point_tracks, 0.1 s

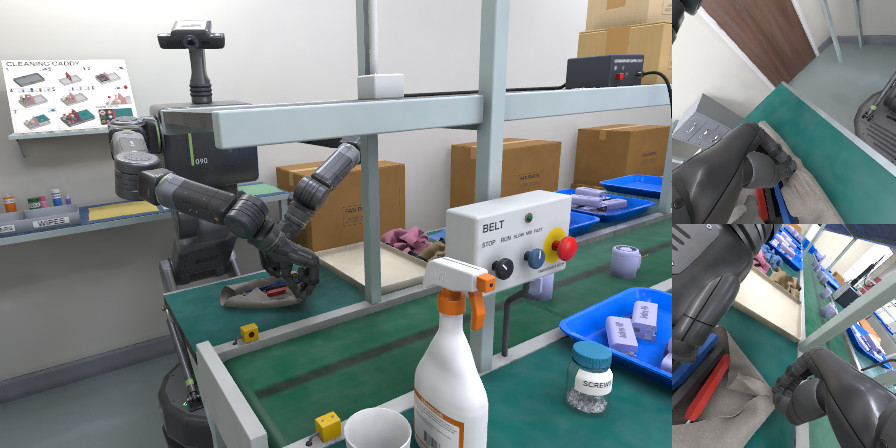R -74 153 1039, 7 96 28, 95 -14 27, 0, tips 16 36 123, 23 47 124, 5 43 123, -10 43 56, -22 42 51. L -155 123 1182, 5 96 27, 93 -14 35, 0, tips 15 -44 125, 24 -46 124, 5 -43 124, -10 -43 56, -22 -42 51. Base. Camera 461, -5 -96 -27
0: (297.2, 240.4, 1.006)
1: (297.7, 291.9, 1.036)
2: (306.3, 290.3, 1.042)
3: (0.016, 0.036, 0.123)
4: (0.023, 0.047, 0.124)
5: (0.005, 0.043, 0.123)
6: (-0.010, 0.043, 0.056)
7: (-0.022, 0.042, 0.051)
10: (270.6, 226.2, 1.150)
11: (278.3, 270.6, 1.186)
12: (270.7, 272.0, 1.179)
13: (0.015, -0.044, 0.125)
14: (0.024, -0.046, 0.124)
15: (0.005, -0.043, 0.124)
16: (-0.010, -0.043, 0.056)
17: (-0.022, -0.042, 0.051)
base: (0.000, 0.000, 0.000)

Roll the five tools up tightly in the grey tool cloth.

3: (0.017, 0.049, 0.119)
4: (0.021, 0.040, 0.121)
5: (0.005, 0.039, 0.121)
7: (-0.021, 0.041, 0.052)
10: (270.5, 226.2, 1.150)
11: (278.2, 270.6, 1.186)
12: (270.6, 272.0, 1.179)
13: (0.017, -0.063, 0.117)
14: (0.020, -0.038, 0.121)
15: (0.005, -0.039, 0.120)
16: (-0.011, -0.043, 0.056)
17: (-0.021, -0.041, 0.051)
